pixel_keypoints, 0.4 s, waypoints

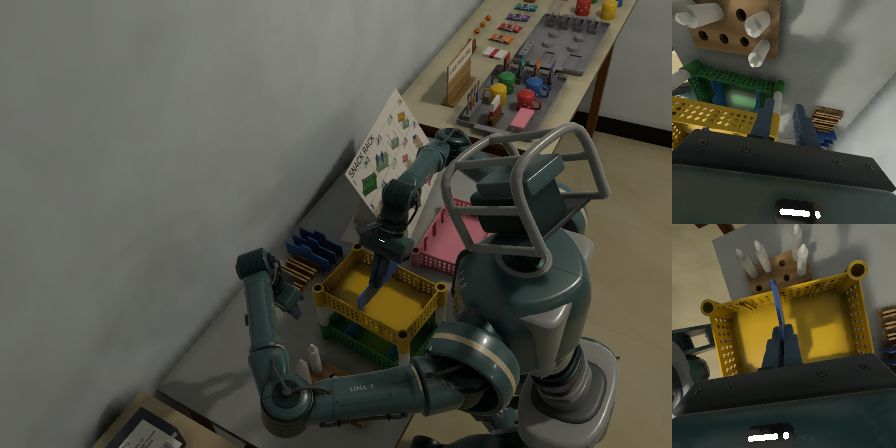R 90 129 1388, -22 91 35, -79 -38 49, 3. L -103 193 1384, 27 53 80, -79 -36 50, 28. Base. Camera 1291, -10 -71 -70

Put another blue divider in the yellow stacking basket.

R552524513542597514537591511 L435591500446620500462633499 B501500500
